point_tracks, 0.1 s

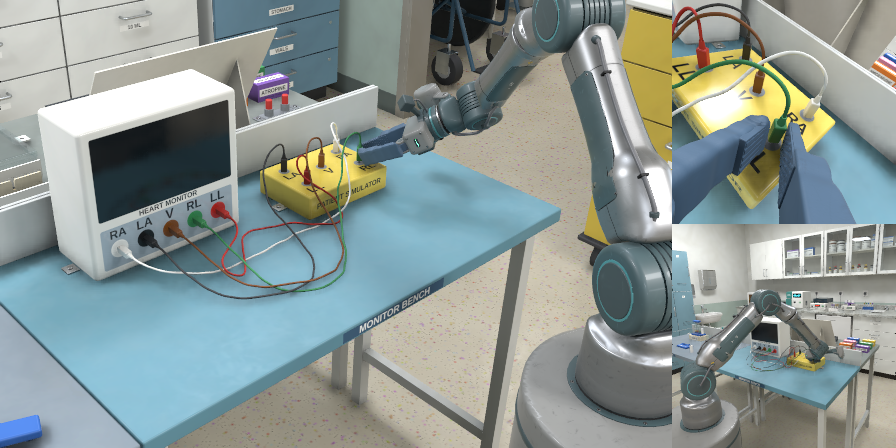R 59 -146 1702, -85 32 42, 20 -54 82, 16. Base. Camera 805, 3 -86 -50
0: (417.7, 128.7, 1.652)
1: (362.7, 154.6, 1.687)
2: (365.8, 146.3, 1.716)
base: (0.000, 0.000, 0.000)

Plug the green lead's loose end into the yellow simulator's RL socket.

0: (414.3, 125.7, 1.650)
1: (359.3, 151.8, 1.685)
2: (362.5, 143.4, 1.714)
